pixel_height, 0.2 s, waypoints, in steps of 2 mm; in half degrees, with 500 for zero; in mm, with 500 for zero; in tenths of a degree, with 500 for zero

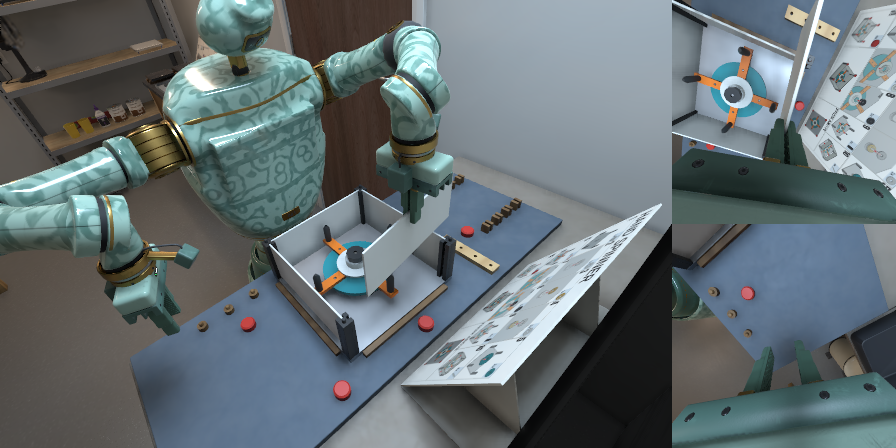R -339 453 332, 0 100 0, 31 0 -95, 30. L 81 388 461, 0 100 1, 72 1 -69, 3. Base. Camera 1452, -9 65 76, 99 13 0

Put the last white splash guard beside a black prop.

R171317499500499500500 L401227530499514499497 B500500500
